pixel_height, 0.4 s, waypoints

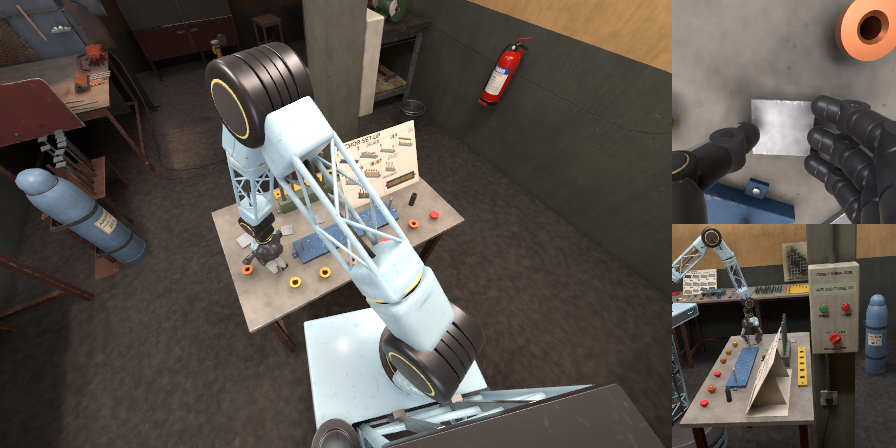R -245 899 452, -1 100 -1, -75 0 66, 43, tips 0 -34 176, 30 32 178, 0 32 177, -30 32 178. Camera 929, 0 82 58, 100 0 0

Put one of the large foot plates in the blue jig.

R274262025500500500498t500503500i500498501m500498501r500498501
